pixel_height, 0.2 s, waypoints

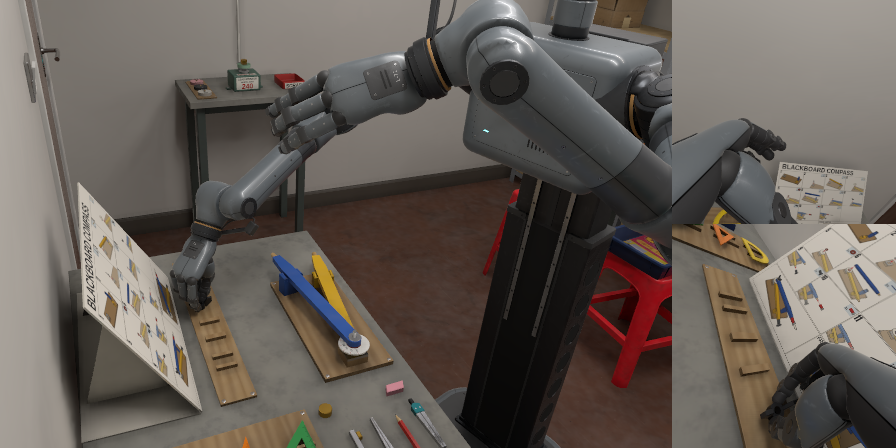R -249 769 998, -1 100 1, -44 1 -90, 3, tips 16 32 123, 25 59 124, 6 44 68, -13 40 60. L -5 233 690, -42 64 65, 83 -2 55, 96, tips 17 13 122, 29 -106 124, 6 -107 125, -18 -107 121. Camera 791, 3 49 87, 100 -6 0

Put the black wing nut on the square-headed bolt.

R198297032500500500497t502510497i499490496m500500498r500501498 L320110558
